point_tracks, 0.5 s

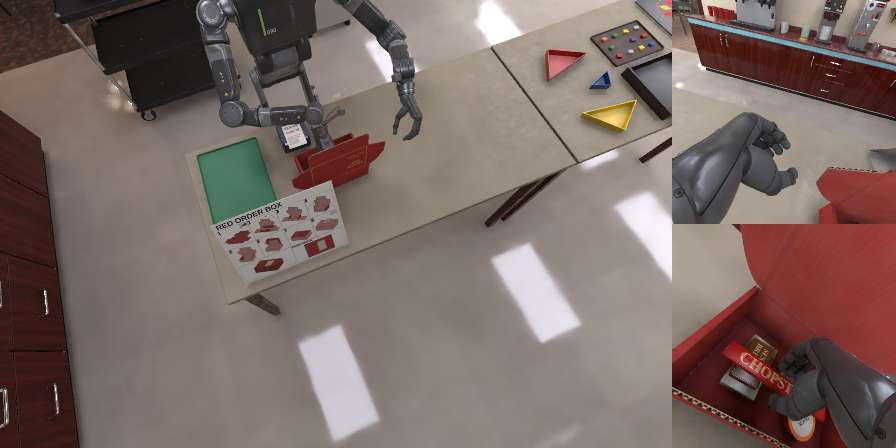R -16 -260 1450, 3 35 94, 42 85 -33, 35, tips 15 22 125, 21 72 125, 4 71 125, -12 72 122, -28 74 109. L 239 -331 1295, -40 79 47, -80 -55 23, 28, tips 15 -25 124, 21 -68 125, 4 -68 125, -12 -68 121, -28 -71 109. Base. Camera 1309, -3 -35 -94
0: (329.7, 144.0, 1.337)
1: (328.3, 155.0, 1.459)
2: (333.9, 165.4, 1.441)
3: (0.015, 0.022, 0.125)
4: (0.021, 0.072, 0.125)
5: (0.004, 0.071, 0.125)
6: (-0.012, 0.072, 0.122)
7: (-0.028, 0.074, 0.109)
10: (416.3, 102.5, 1.238)
11: (394.4, 130.1, 1.300)
12: (405.4, 136.5, 1.289)
13: (0.015, -0.025, 0.124)
14: (0.021, -0.068, 0.125)
15: (0.004, -0.068, 0.125)
16: (-0.012, -0.068, 0.121)
17: (-0.028, -0.071, 0.109)
base: (0.000, 0.000, 0.000)

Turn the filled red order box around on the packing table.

0: (327.9, 135.0, 1.281)
1: (325.9, 147.9, 1.402)
2: (332.8, 158.0, 1.384)
3: (0.015, 0.023, 0.125)
4: (0.021, 0.071, 0.125)
5: (0.004, 0.072, 0.125)
6: (-0.012, 0.071, 0.122)
10: (413.9, 103.1, 1.239)
11: (391.7, 129.5, 1.310)
12: (402.0, 136.7, 1.293)
13: (0.015, -0.024, 0.124)
14: (0.021, -0.069, 0.125)
15: (0.004, -0.069, 0.125)
16: (-0.012, -0.069, 0.121)
17: (-0.028, -0.072, 0.109)
